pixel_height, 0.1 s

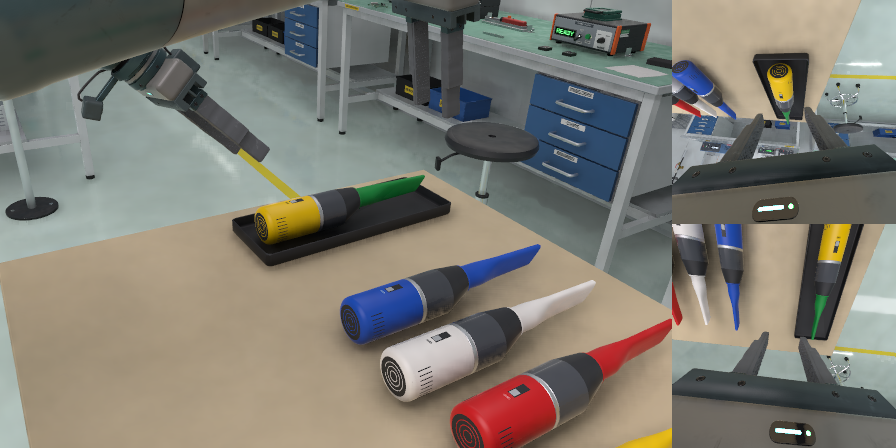R 152 237 822, 15 98 8, -48 0 87, 56. L -120 309 802, 67 70 26, -53 21 82, 76. Camera 466, 2 47 88, 100 -4 0

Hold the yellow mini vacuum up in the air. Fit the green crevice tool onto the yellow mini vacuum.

done
